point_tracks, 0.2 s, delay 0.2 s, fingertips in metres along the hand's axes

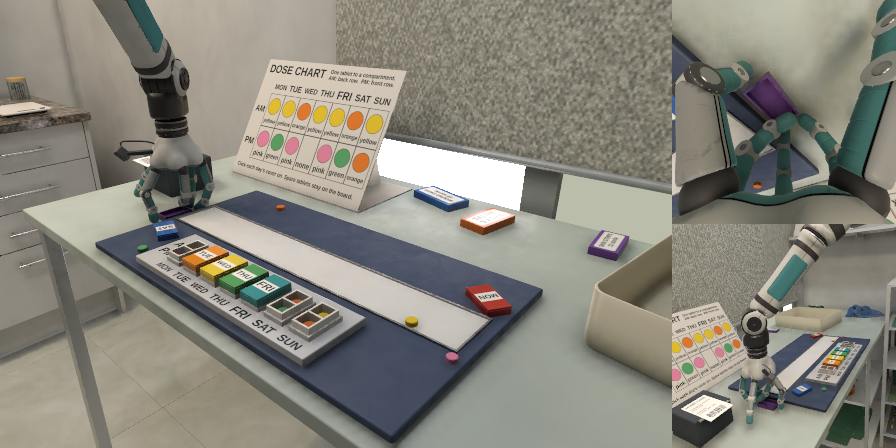R -309 -36 1014, 2 91 41, 67 -31 67, 63, tips 0 -65 147, 112 -37 130, 16 22 146, -16 21 146, 6 2 133. Base. Camera 383, -1 -92 -40
0: (174.2, 147.9, 0.965)
1: (164.5, 211.5, 0.987)
2: (200.4, 199.7, 1.042)
3 thumb: (0.000, -0.065, 0.147)
4 index: (0.112, -0.037, 0.130)
5 middle: (0.016, 0.022, 0.146)
6 ring: (-0.016, 0.021, 0.146)
7 little: (0.006, 0.002, 0.133)
base: (0.000, 0.000, 0.000)

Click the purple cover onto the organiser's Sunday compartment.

0: (174.2, 147.9, 0.965)
1: (168.0, 210.4, 0.992)
2: (197.3, 200.7, 1.037)
3 thumb: (0.000, -0.051, 0.147)
4 index: (0.111, -0.036, 0.129)
5 middle: (0.013, 0.018, 0.146)
6 ring: (-0.013, 0.018, 0.146)
7 little: (0.007, 0.002, 0.133)
